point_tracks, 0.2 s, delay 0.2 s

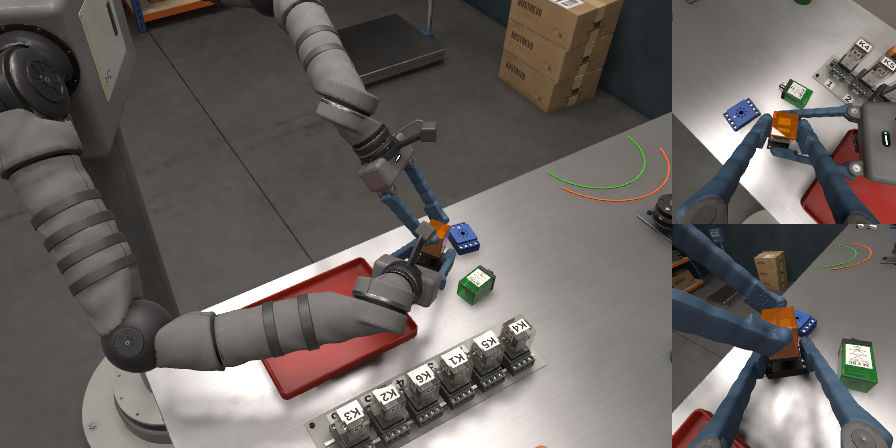R 165 52 1089, 42 -24 88, 89 31 -34, 44. L 161 6 1054, 58 75 34, -45 63 -63, 34. Camera 845, -2 -71 -71
0: (408.4, 275.2, 0.984)
1: (413.1, 247.3, 1.100)
2: (448.1, 259.3, 1.078)
10: (392.2, 170.7, 1.013)
11: (425.5, 236.8, 1.037)
12: (437.0, 216.3, 1.071)

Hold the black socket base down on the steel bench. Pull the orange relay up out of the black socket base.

0: (406.3, 283.8, 1.000)
1: (410.6, 257.7, 1.117)
2: (445.0, 270.0, 1.095)
10: (388.9, 163.8, 1.007)
11: (428.5, 223.1, 1.038)
12: (432.8, 215.5, 1.051)
